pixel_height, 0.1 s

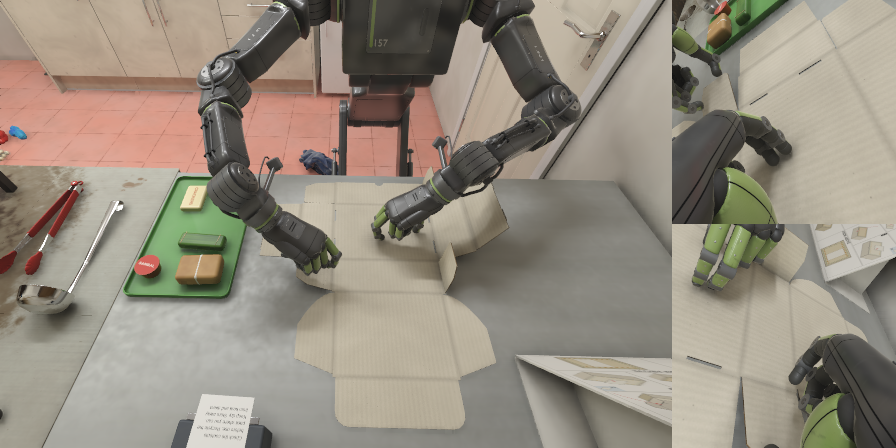R -43 556 354, 10 99 -5, 94 -11 -33, 38, tips 14 10 112, 15 81 112, 6 44 74, -10 40 66, -22 39 60. L 142 573 450, -1 100 0, 99 1 15, 68, tips 16 -3 124, 24 -87 125, 7 -84 124, -10 -40 65, -22 -39 59. Base. Camera 588, 0 77 63, 100 -1 0

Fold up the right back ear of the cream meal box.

R320257051500500499485t501505498i500500500m500500500r500500500l500500500 L396234000501500500498t499497500i499501500m500497501r500500500l500500500 B500500500
